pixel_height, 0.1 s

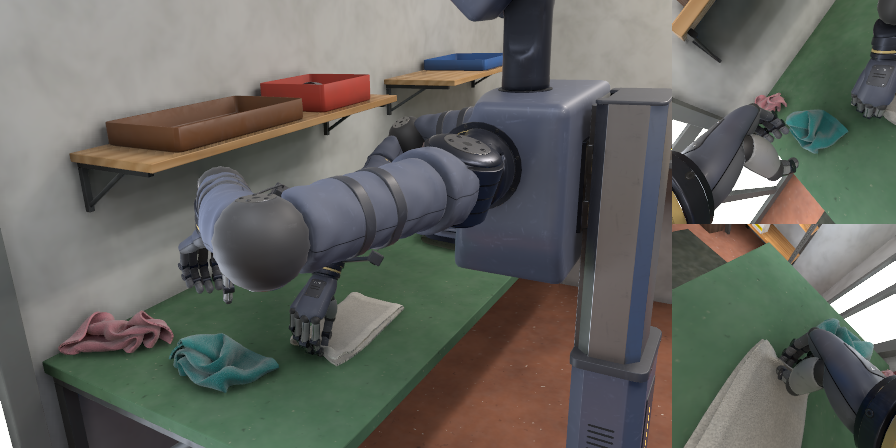R -60 631 1120, 4 100 7, -53 8 -85, 2, tips 16 45 120, 19 64 125, 4 61 124, -13 59 122, -28 60 110. L -216 434 975, 0 100 0, 51 0 -86, 41, tips 15 -19 124, 21 -75 125, 4 -75 125, -13 -75 122, -28 -78 109. Base. Camera 647, -2 32 95, 100 5 0

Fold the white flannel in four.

R323344013501500499498t504528483i501475490m500489495r500499500l500500500 L220288213500500500500t500500500i500500500m500500500r500500500l500500500 B500500500
